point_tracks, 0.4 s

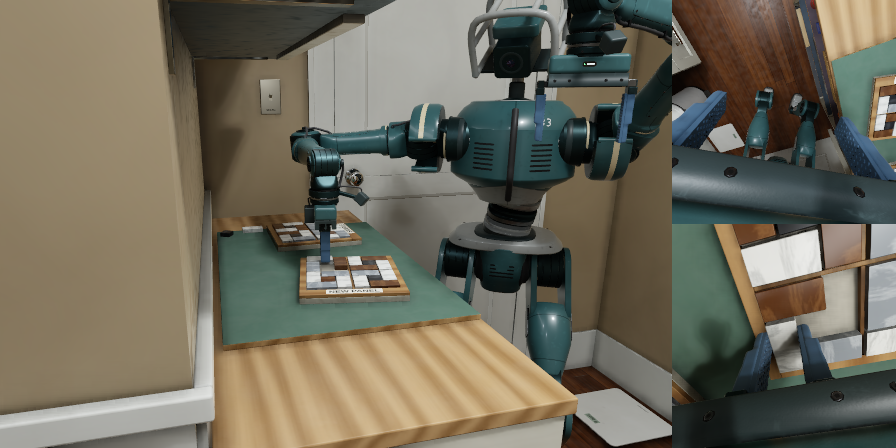R -25 69 1121, 1 97 26, 6 26 -96, 28. L 392 -145 791, 1 97 25, -95 -8 32, 110. Base. Camera 398, -1 -97 -25
0: (323.5, 201.9, 1.090)
1: (323.8, 250.0, 1.144)
2: (324.6, 256.6, 1.098)
10: (587.4, 54.8, 0.761)
11: (534.9, 132.5, 0.812)
12: (623.8, 134.0, 0.771)
base: (0.000, 0.000, 0.000)

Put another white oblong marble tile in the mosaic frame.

0: (323.2, 203.1, 1.093)
1: (323.5, 251.8, 1.142)
2: (324.1, 257.3, 1.103)
10: (587.4, 54.7, 0.761)
11: (534.8, 132.5, 0.812)
12: (623.8, 134.0, 0.771)
